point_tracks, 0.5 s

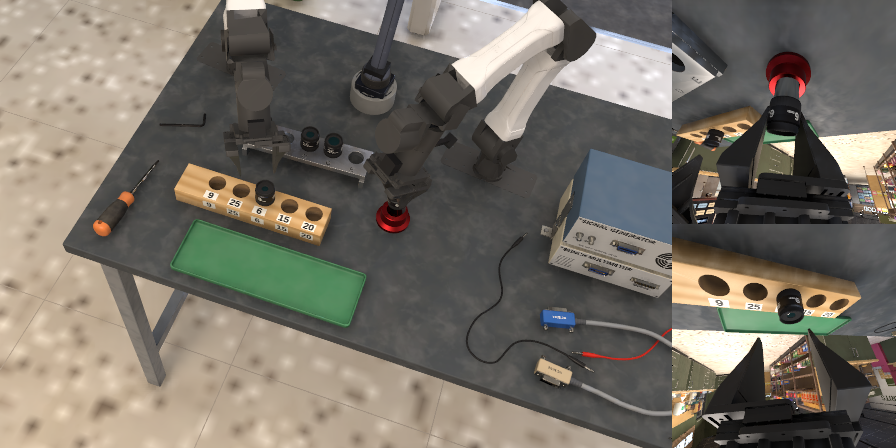R -147 -103 1328, 3 92 40, 98 -10 16, 60. L 117 -52 1361, -39 67 63, 56 72 -42, 37. Camera 1181, 8 -54 -84
0: (250.8, 103.7, 1.281)
1: (234.2, 169.2, 1.322)
2: (277.3, 165.4, 1.335)
10: (426.6, 148.8, 1.285)
11: (405.7, 206.0, 1.349)
12: (387.9, 185.0, 1.373)

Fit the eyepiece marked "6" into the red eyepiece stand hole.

0: (250.8, 103.7, 1.281)
1: (234.1, 169.2, 1.322)
2: (277.3, 165.4, 1.335)
10: (428.9, 151.7, 1.299)
11: (402.5, 207.1, 1.356)
12: (387.9, 189.9, 1.376)
